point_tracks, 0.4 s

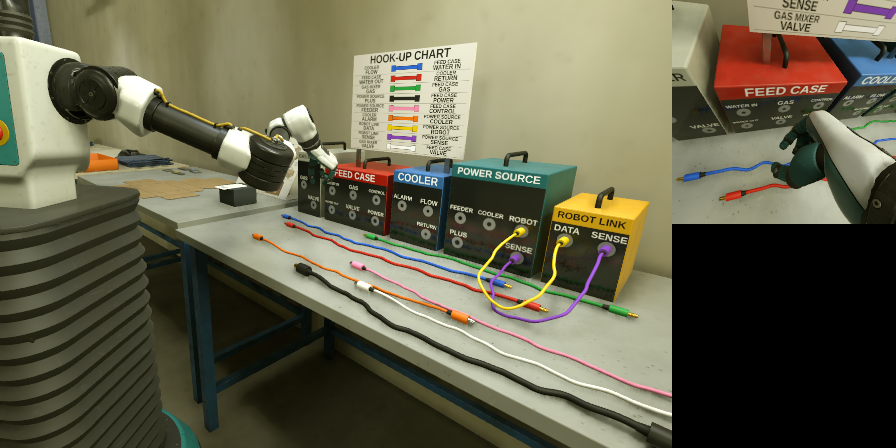R -54 -138 1222, -25 77 59, 95 9 29, 11, tips 15 28 124, 15 66 126, 6 43 74, -10 40 66, -21 39 60. Base. Camera 377, 3 -96 -28
0: (327.1, 146.8, 1.151)
1: (313.3, 179.3, 1.217)
2: (322.8, 180.5, 1.226)
3: (0.015, 0.028, 0.124)
4: (0.015, 0.066, 0.126)
5: (0.006, 0.043, 0.074)
6: (-0.010, 0.040, 0.066)
7: (-0.021, 0.039, 0.060)
base: (0.000, 0.000, 0.000)

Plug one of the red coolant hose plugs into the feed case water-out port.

0: (314.4, 161.0, 1.172)
1: (300.0, 192.8, 1.231)
2: (308.6, 192.7, 1.248)
4: (0.015, 0.065, 0.126)
5: (0.007, 0.043, 0.074)
